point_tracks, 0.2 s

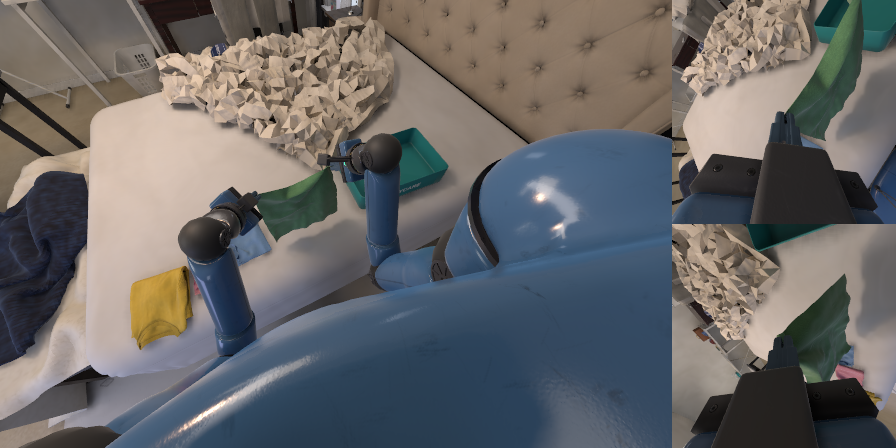R -1 -167 640, -41 -14 90, 22 95 24, 2. L -216 -68 588, 4 -42 91, 64 71 30, 2. Base. Camera 809, 0 -48 -88
0: (355.3, 159.3, 0.531)
1: (334.0, 160.6, 0.637)
2: (335.6, 168.2, 0.642)
10: (231.6, 214.7, 0.479)
11: (255.6, 200.2, 0.591)
12: (249.4, 194.0, 0.585)
base: (0.000, 0.000, 0.000)

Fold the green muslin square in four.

0: (355.1, 161.3, 0.537)
1: (334.1, 162.5, 0.643)
2: (335.6, 169.5, 0.648)
10: (232.5, 216.9, 0.486)
11: (256.5, 202.6, 0.598)
12: (249.5, 195.6, 0.591)
